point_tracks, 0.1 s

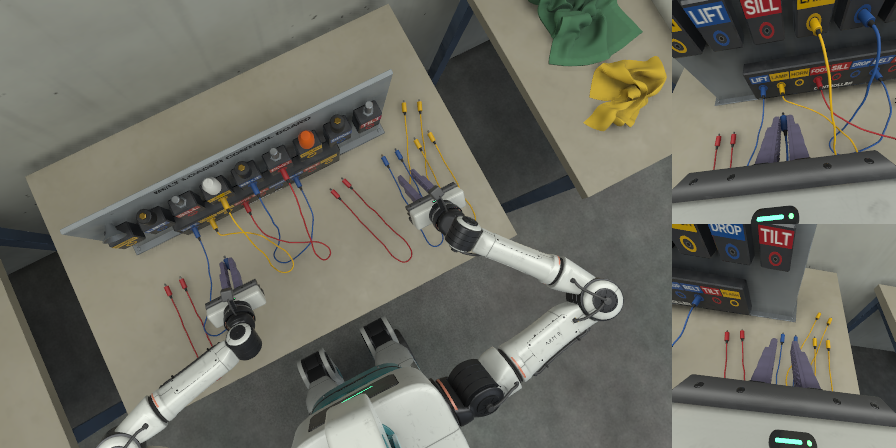R 186 -118 1152, -32 -54 78, 89 -45 6, 25. L -276 107 1145, -32 -55 77, 89 -45 5, 12. Base. Camera 1284, 0 -12 -99
0: (430.3, 200.5, 1.059)
1: (399.7, 181.1, 1.151)
2: (415.2, 173.2, 1.154)
10: (233.7, 296.3, 1.052)
11: (232.7, 261.8, 1.145)
12: (221.2, 267.6, 1.144)
base: (0.000, 0.000, 0.000)

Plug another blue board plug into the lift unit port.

0: (430.4, 200.6, 1.059)
1: (399.7, 181.1, 1.151)
2: (415.3, 173.2, 1.153)
10: (226.4, 296.8, 1.000)
11: (224.8, 261.3, 1.094)
12: (214.9, 266.2, 1.092)
